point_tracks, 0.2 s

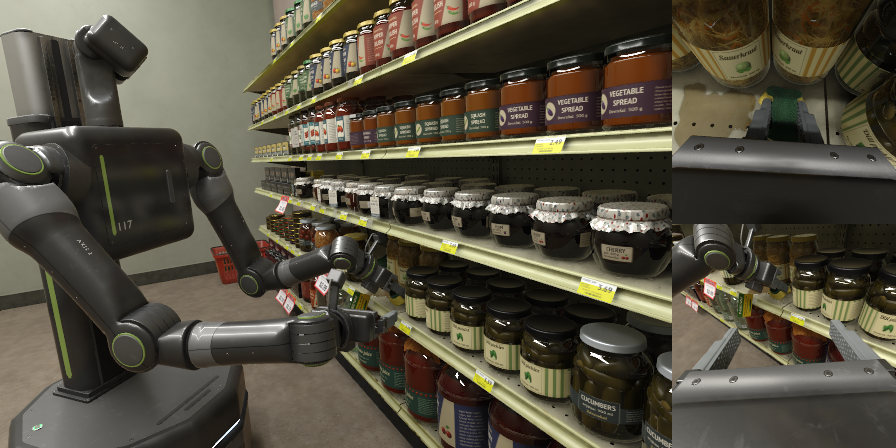R 55 178 817, 43 1 90, 90 0 -43, 110. L 177 183 1103, 75 53 38, 37 13 -92, 29. Camera 411, -8 -98 -17
0: (337.0, 325.5, 0.709)
1: (333.2, 309.8, 0.845)
2: (394.5, 315.9, 0.789)
10: (368.8, 269.5, 1.057)
11: (406.2, 294.2, 1.080)
12: (396.6, 289.0, 1.125)

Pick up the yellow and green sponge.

0: (337.2, 325.6, 0.709)
1: (333.4, 309.9, 0.845)
2: (394.7, 316.1, 0.790)
10: (369.1, 269.4, 1.057)
11: (405.9, 294.0, 1.083)
12: (397.3, 289.2, 1.123)
